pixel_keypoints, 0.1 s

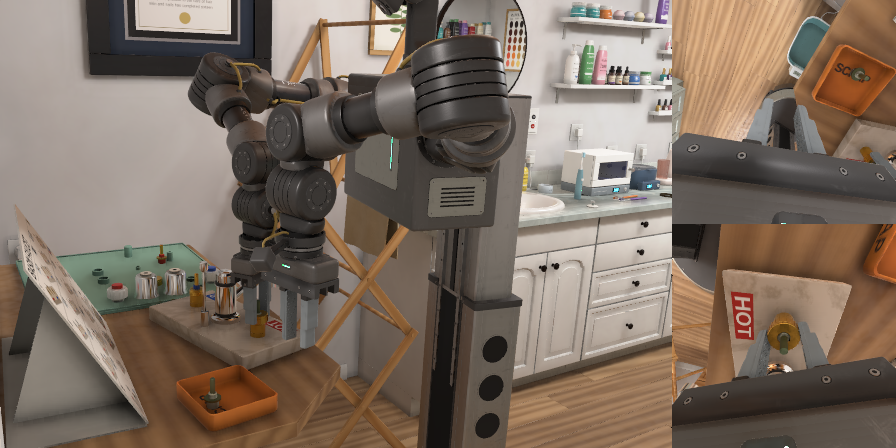R -148 169 1259, -3 97 24, -43 21 -88, 36. L -54 157 951, -3 97 24, -71 -19 68, 28. Base. Camera 550, 3 -97 -24

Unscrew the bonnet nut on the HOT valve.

R421540500422625498420638501 L463542500451655500473670500 B500500500
